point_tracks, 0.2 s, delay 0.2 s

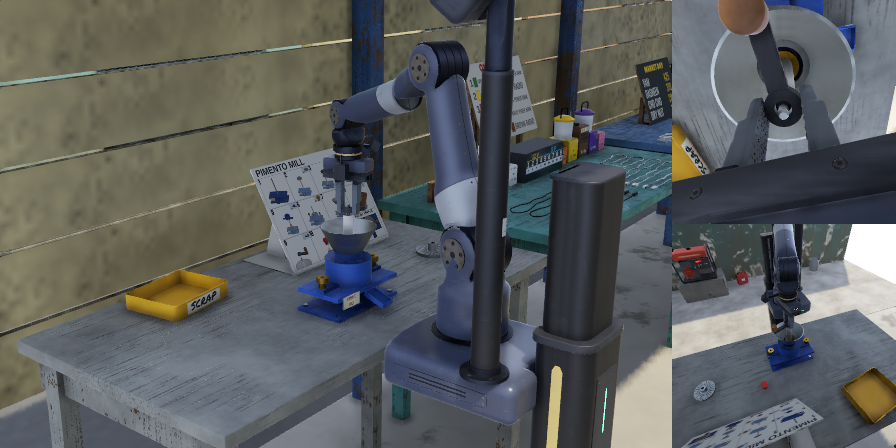R 29 -37 2093, 1 96 29, 87 14 -47, 29. Base. Camera 817, -1 -96 -29
0: (347.2, 157.0, 2.058)
1: (338.3, 205.8, 2.104)
2: (356.6, 208.4, 2.081)
base: (0.000, 0.000, 0.000)

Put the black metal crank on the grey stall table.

0: (349.2, 136.3, 2.050)
1: (345.6, 186.4, 2.090)
2: (353.1, 187.4, 2.081)
